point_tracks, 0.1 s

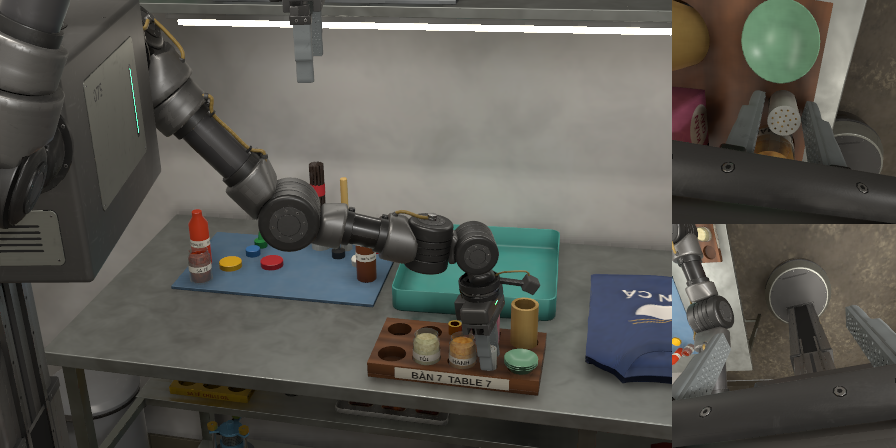R -33 -210 1274, 5 91 42, -8 42 -90, 110. L 266 229 1732, 18 91 37, -37 41 -83, 36. Base. Camera 1004, -5 -90 -42
0: (303.6, -37.3, 1.224)
1: (314.2, 44.7, 1.333)
2: (303.8, 72.9, 1.216)
10: (480.2, 293.8, 1.687)
11: (484.7, 363.7, 1.708)
12: (492.5, 346.8, 1.755)
base: (0.000, 0.000, 0.000)

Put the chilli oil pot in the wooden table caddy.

0: (303.2, -37.5, 1.224)
1: (313.9, 44.6, 1.333)
2: (303.5, 72.8, 1.216)
10: (480.5, 286.8, 1.681)
11: (484.9, 356.9, 1.703)
12: (492.8, 340.2, 1.749)
